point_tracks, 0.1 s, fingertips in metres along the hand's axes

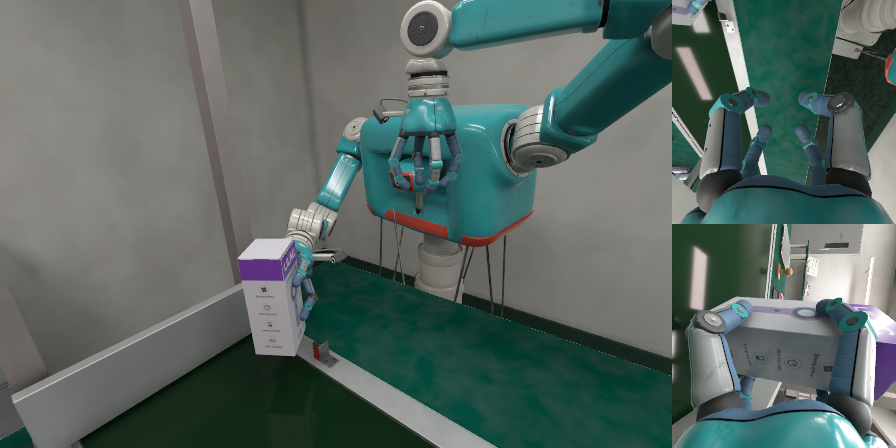R -94 120 556, -14 54 -83, -77 -58 -25, 90, tips 0 -51 123, 51 0 123, 0 53 123, -53 0 123. L 143 -67 547, 5 95 32, -3 -32 95, 46, tips 0 30 123, 30 0 123, 0 -30 123, -29 0 123. Base. Camera 435, -7 -94 -35
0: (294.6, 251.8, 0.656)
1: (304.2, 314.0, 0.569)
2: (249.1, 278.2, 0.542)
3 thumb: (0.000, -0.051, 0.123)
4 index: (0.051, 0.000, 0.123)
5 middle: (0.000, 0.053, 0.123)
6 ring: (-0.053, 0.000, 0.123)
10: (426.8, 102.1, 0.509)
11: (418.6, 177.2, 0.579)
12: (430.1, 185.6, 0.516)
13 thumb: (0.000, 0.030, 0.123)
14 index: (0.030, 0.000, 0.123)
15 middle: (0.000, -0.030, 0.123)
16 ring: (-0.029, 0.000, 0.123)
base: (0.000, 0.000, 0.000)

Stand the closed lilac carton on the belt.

0: (287.4, 264.7, 0.629)
1: (282.9, 330.8, 0.541)
2: (233.9, 295.7, 0.525)
3 thumb: (0.000, -0.040, 0.123)
4 index: (0.038, -0.006, 0.122)
5 middle: (-0.003, 0.040, 0.123)
6 ring: (-0.036, -0.005, 0.122)
10: (426.8, 102.1, 0.509)
11: (418.6, 177.2, 0.579)
12: (430.1, 185.7, 0.516)
16 ring: (-0.030, 0.000, 0.123)
